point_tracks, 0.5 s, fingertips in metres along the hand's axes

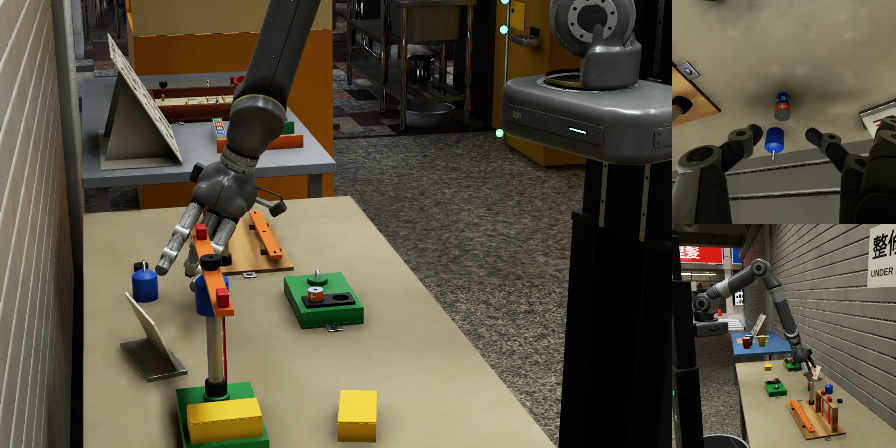R -230 56 1863, -38 86 35, -18 30 -94, 58, tips 0 -41 175, 30 123 159, 0 40 178, -30 125 157. Base. Camera 714, -1 -95 -31
0: (223.8, 194.6, 1.822)
1: (205.9, 248.5, 1.900)
2: (192.3, 263.6, 1.827)
3 thumb: (0.000, -0.041, 0.175)
4 index: (0.030, 0.123, 0.159)
5 middle: (0.000, 0.040, 0.178)
6 ring: (-0.030, 0.125, 0.157)
base: (0.000, 0.000, 0.000)

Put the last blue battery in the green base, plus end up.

0: (226.0, 201.5, 1.827)
1: (207.1, 255.7, 1.901)
2: (195.1, 269.3, 1.837)
3 thumb: (0.000, -0.037, 0.176)
4 index: (0.030, 0.125, 0.157)
5 middle: (0.000, 0.035, 0.178)
